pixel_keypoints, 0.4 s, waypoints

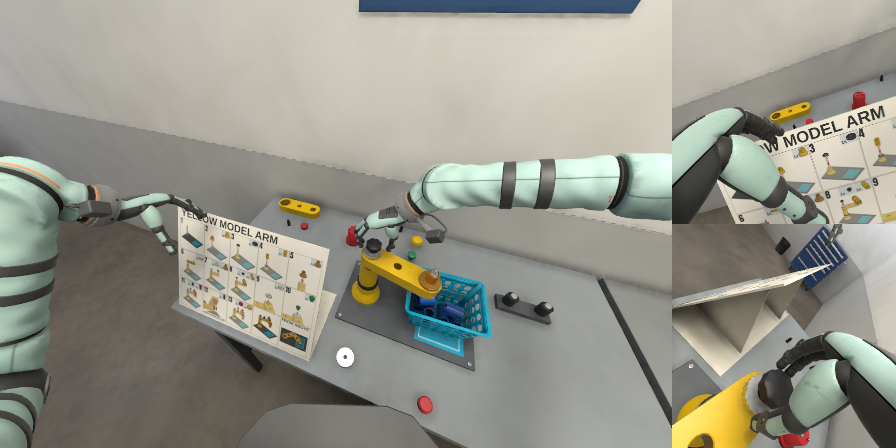R 92 49 526, 0 72 70, -96 -20 20, 51, tips 13 7 105, 20 71 105, 6 71 105. L -297 13 448, 42 68 60, -11 70 -71, 81, tips 13 10 103, 18 -89 104, 3 -90 105. Base. Head 2 40. Camera 631, 0 -72 -70

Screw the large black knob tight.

R545469497550533499523525496t500503500i500497501m500498500 L294438499i500500500 B500500500
